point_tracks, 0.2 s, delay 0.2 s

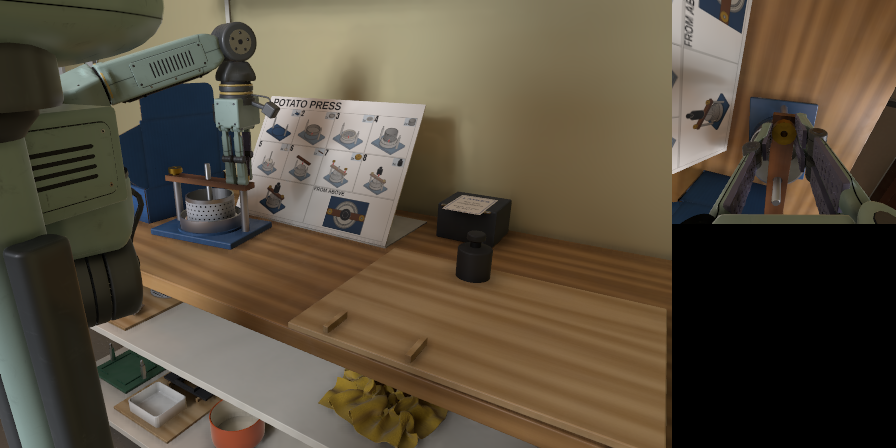R -189 -102 963, 0 95 32, -33 31 -89, 27. Base. Camera 356, 0 -94 -33
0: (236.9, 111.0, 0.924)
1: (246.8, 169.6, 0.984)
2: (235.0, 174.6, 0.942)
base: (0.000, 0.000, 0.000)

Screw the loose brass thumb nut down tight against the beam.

0: (237.1, 110.5, 0.924)
1: (250.1, 170.7, 0.970)
2: (231.8, 172.4, 0.956)
